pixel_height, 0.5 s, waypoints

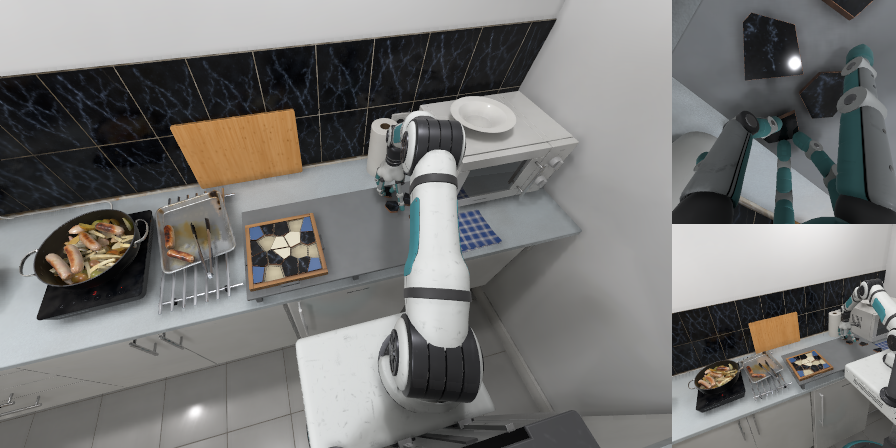R 204 811 750, 0 100 0, -99 0 -12, 21, tips 0 -18 147, 100 -33 140, 11 16 147, -11 15 146, -101 -33 139. Base. Camera 898, 0 81 59, 100 0 0

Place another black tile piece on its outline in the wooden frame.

R379191120500495500485t500508497i501500500m496494496r504494496l500500500 B500500500
